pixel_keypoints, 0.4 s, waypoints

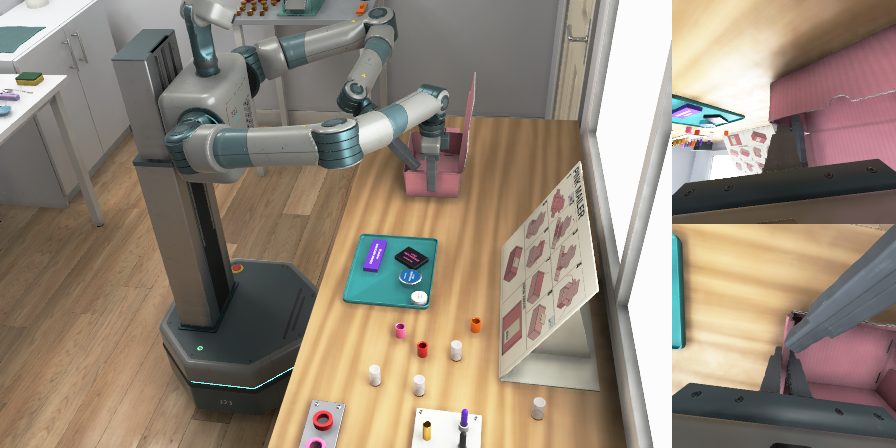R 262 -107 1876, 8 79 60, 18 -61 77, 9. L 212 -160 1859, 65 74 -16, 64 -43 63, 0. Base. Camera 1104, -8 -79 -60

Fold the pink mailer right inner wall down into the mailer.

R594395508594454510594447506 L549372505579419507574423507 B500500500
